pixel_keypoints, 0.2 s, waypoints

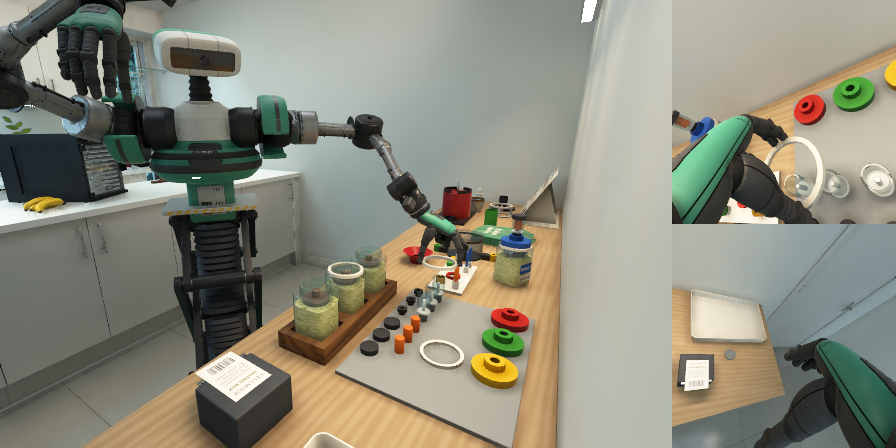R -344 -206 536, 1 96 27, 29 26 -92, 96, tips 15 -12 123, 21 106 124, 4 106 125, -13 107 122, -28 104 102. L 279 95 913, 3 96 27, -98 -3 21, 86, tips 15 5 125, 24 -95 126, 7 -96 125, -10 -43 55, -22 -42 51. Base. Camera 491, -1 -96 -27

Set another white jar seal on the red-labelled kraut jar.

R267174499 L594479509575541514609546503t501487503i500508501m500507500r500500500l500500500 B500500500
